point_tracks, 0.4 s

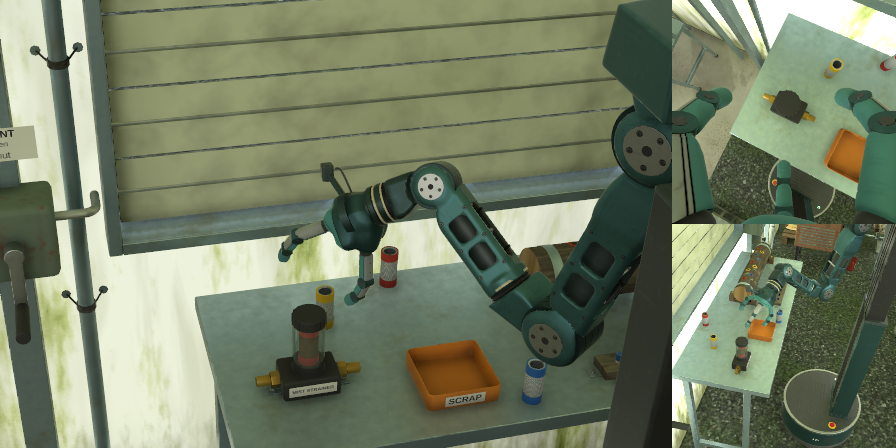R -13 58 1740, -39 54 75, 92 16 37, 121, tips 0 -70 153, 59 34 153, -59 34 153. Base. Camera 1254, 2 -85 -53
0: (358.3, 218.2, 1.650)
1: (284.4, 253.4, 1.714)
2: (367.8, 266.5, 1.766)
3: (0.000, -0.070, 0.153)
4: (0.059, 0.034, 0.153)
5: (-0.059, 0.034, 0.153)
base: (0.000, 0.000, 0.000)

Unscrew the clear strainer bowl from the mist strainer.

0: (385.8, 239.8, 1.675)
1: (312.8, 268.7, 1.733)
2: (372.3, 272.0, 1.796)
3: (0.000, -0.059, 0.153)
4: (0.044, 0.025, 0.153)
5: (-0.044, 0.026, 0.153)
